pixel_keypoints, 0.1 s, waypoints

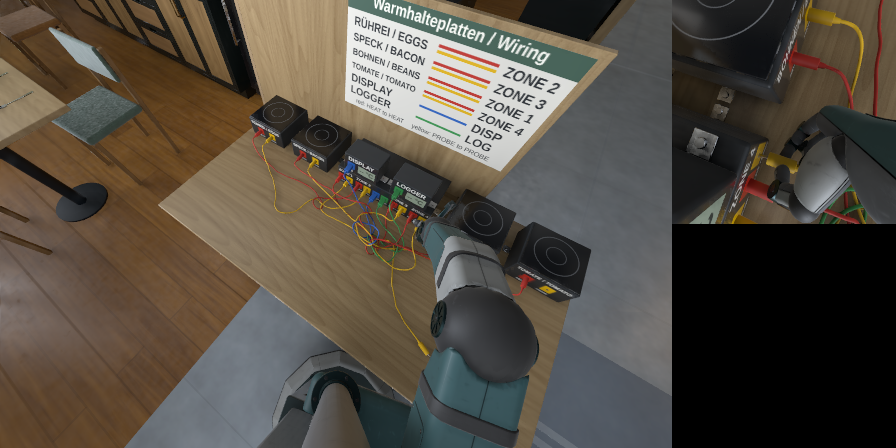R 267 6 847, -23 -41 88, 52 71 47, 1, tips 17 35 105, 19 58 108, 6 45 63. Base. Head 108 62. Camera 1579, 0 -47 -88

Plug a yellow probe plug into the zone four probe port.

R599526500578499503579502498t502508496i500491495m500500500 B500500500 E499500
